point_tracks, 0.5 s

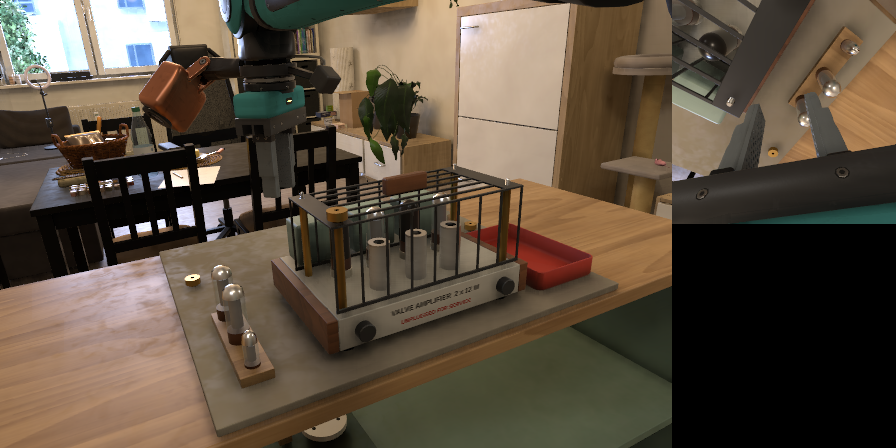R -76 -54 635, 5 94 35, -32 35 -88, 38. Camera 399, -6 -94 -35
0: (269.4, 89.2, 0.593)
1: (287.2, 176.5, 0.660)
2: (268.7, 188.3, 0.609)

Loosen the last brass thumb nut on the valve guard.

0: (327.8, 92.1, 0.536)
1: (349.3, 188.0, 0.598)
2: (318.0, 200.3, 0.558)
